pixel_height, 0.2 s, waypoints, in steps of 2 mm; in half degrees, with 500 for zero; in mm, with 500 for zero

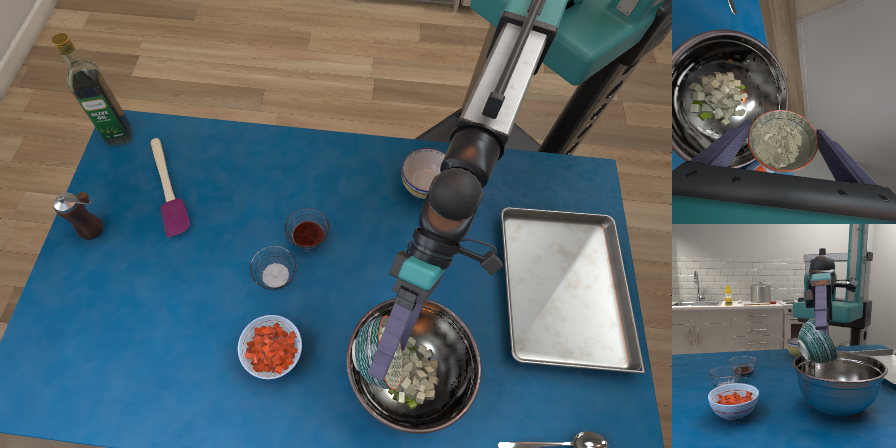R 87 770 174, -32 64 -70, -37 -77 -53, 111. Camera 1826, 0 89 46, 100 0 0

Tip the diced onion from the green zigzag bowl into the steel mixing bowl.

R395354528501500535490
